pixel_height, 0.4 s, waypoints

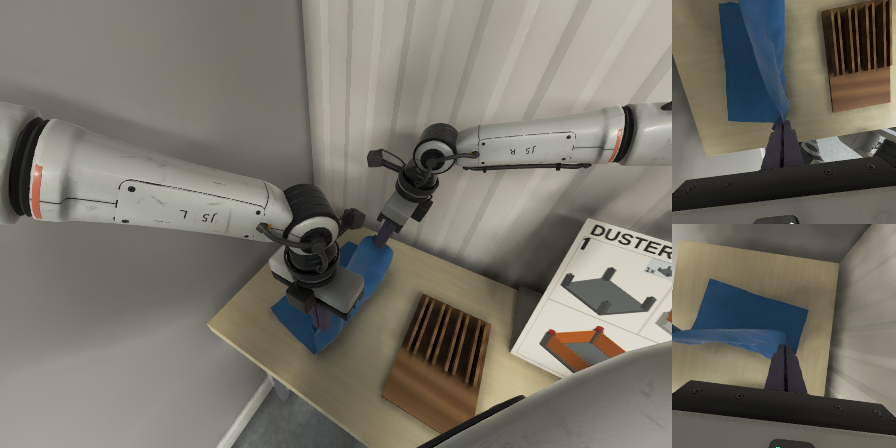R 102 460 421, -21 97 14, 54 -1 84, 2. L -23 461 228, 4 100 4, 84 -1 -54, 2. Base. Head -22 44. Camera 587, 0 70 72, 100 0 0

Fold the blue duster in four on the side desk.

R382246111499500499498 L326327110500500500498 B500500500 E499500
